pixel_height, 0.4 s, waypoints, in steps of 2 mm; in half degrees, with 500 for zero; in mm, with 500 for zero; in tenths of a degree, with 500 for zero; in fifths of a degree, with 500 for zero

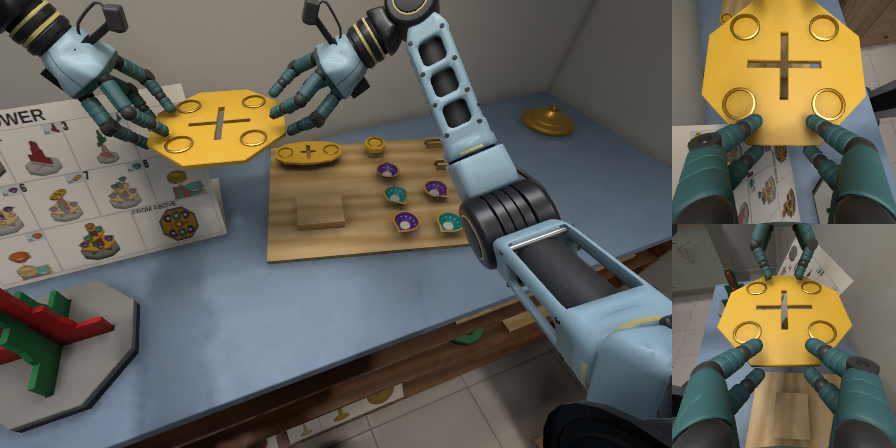R -77 264 460, -81 58 -12, -15 0 99, 43, tips 19 -30 131, 19 30 131, -19 31 131, -19 -30 131. L -272 269 430, 49 87 8, 16 0 -99, 44, tips 19 30 131, 19 -30 131, -19 -30 130, -19 30 132. Base. Head -15 49. Camera 1346, 0 76 65, 100 0 0

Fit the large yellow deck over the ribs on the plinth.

R283108541500500501501t500500500i500500500m500500500r500499501 L155120539500500499499t500500500i500500500m500499500r500500500 B500516504
